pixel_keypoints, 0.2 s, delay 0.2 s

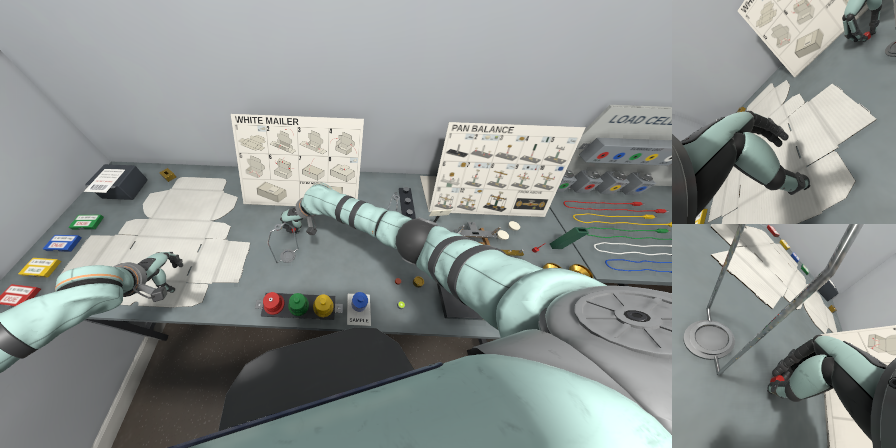R -144 21 769, -1 58 81, -96 -22 14, 8, tips 13 28 105, 18 48 106, 4 50 106. L -409 132 577, -1 58 82, 15 81 -57, 53, tips 12 -6 105, 18 -72 105, 3 -72 105. Base. Head -14 52. Camera 657, 2 -58 -82

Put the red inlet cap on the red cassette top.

R454461444463499452457497450t501508498i500496498m500497499 L307543501335599497342555504t500500500i501500501m500500500 B500500500 E501500
